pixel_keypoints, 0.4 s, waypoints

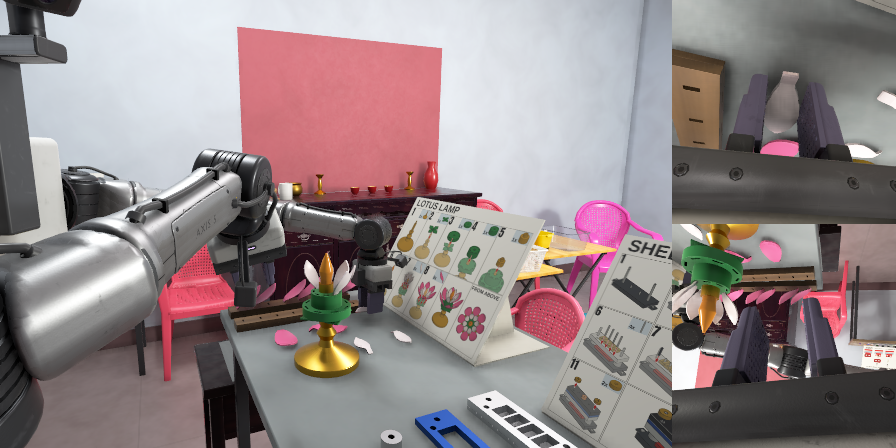R -120 71 616, -1 68 73, -94 25 -24, 30. L 81 191 1005, -2 99 15, 48 14 -87, 27. Base. Camera 1178, 0 -98 -17

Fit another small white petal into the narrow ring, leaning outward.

R375534680417578661401601668 L510528474499607456493604432 B500500500
